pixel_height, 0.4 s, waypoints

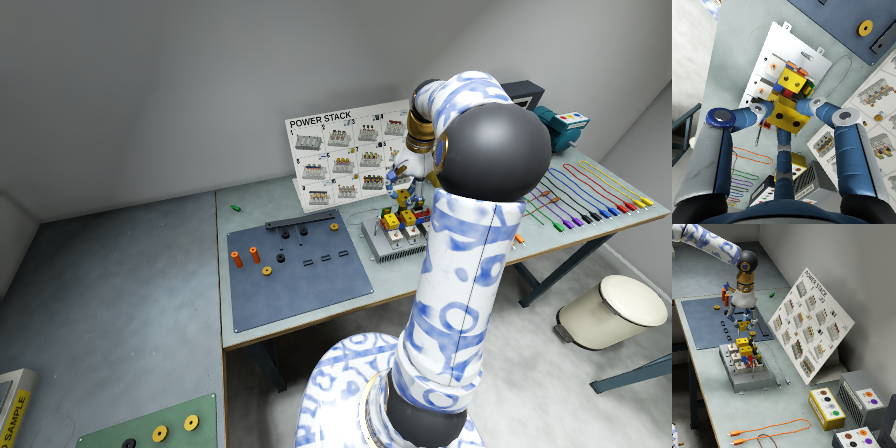R 180 501 530, -1 100 0, -29 0 96, 30, tips 0 -21 146, 21 12 146, -20 12 146. Base. Camera 690, 0 76 65, 100 0 0

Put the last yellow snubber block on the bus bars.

R430192173501499499485t500507497i487495494m513495494 B500500500
